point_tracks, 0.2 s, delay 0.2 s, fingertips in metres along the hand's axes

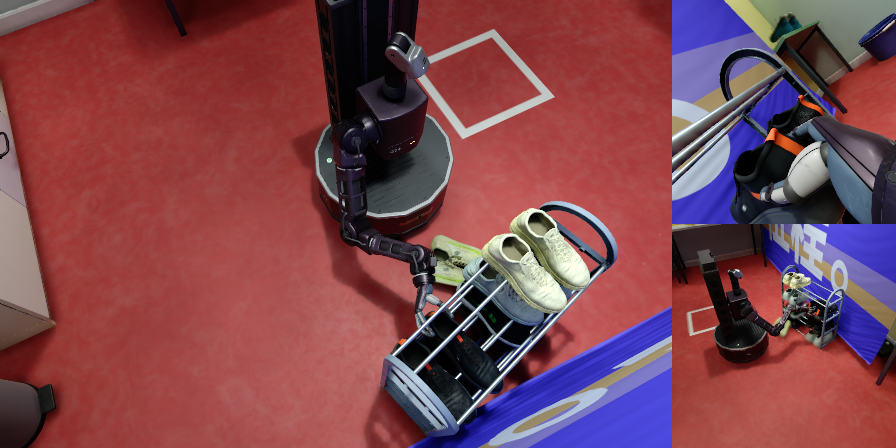R 288 272 1292, 65 69 -33, -76 62 -20, 59, tips 12 7 105, 17 77 107, 4 78 106, -11 80 102, -24 88 86. Base. Camera 1743, -7 -42 -90
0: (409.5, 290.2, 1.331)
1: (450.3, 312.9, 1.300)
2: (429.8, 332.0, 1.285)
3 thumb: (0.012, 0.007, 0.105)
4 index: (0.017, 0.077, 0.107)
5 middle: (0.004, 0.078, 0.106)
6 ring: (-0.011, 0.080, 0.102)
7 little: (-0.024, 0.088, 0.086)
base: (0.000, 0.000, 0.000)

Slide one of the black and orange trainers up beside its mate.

0: (409.0, 290.6, 1.340)
1: (447.7, 314.9, 1.304)
2: (430.9, 330.3, 1.291)
3 thumb: (0.014, 0.042, 0.098)
4 index: (0.017, 0.068, 0.108)
5 middle: (0.005, 0.065, 0.105)
6 ring: (-0.010, 0.073, 0.102)
7 little: (-0.024, 0.086, 0.087)
